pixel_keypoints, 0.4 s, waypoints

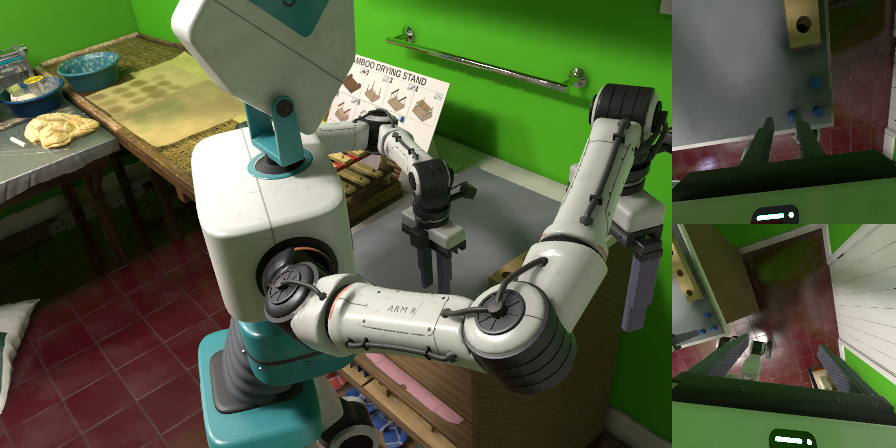R 359 86 871, 13 82 56, 24 52 -82, 128. L 201 126 1301, 13 81 57, 59 40 -70, 38. Base. Camera 923, -13 -82 -56

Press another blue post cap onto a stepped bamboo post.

R772484500733548500796646500 L599532493612613492592592493
